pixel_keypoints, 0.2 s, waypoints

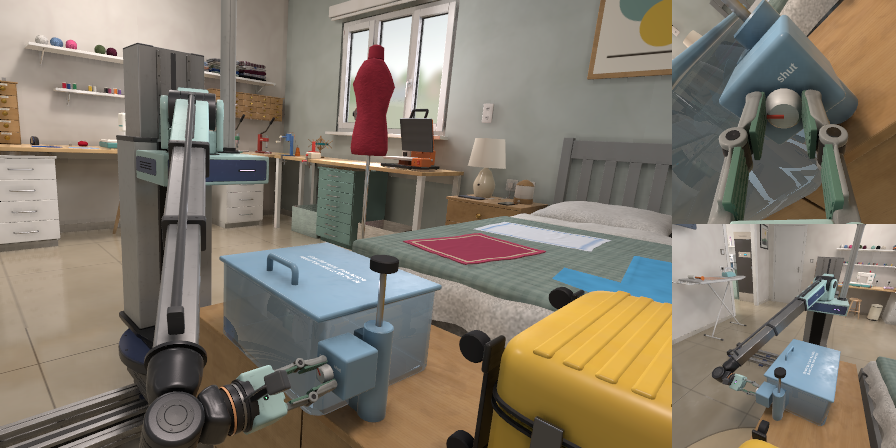R -24 238 650, 78 -7 62, 41 81 -42, 26. Camera 475, 6 -98 -20

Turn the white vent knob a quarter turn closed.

R415764498474691509494760487
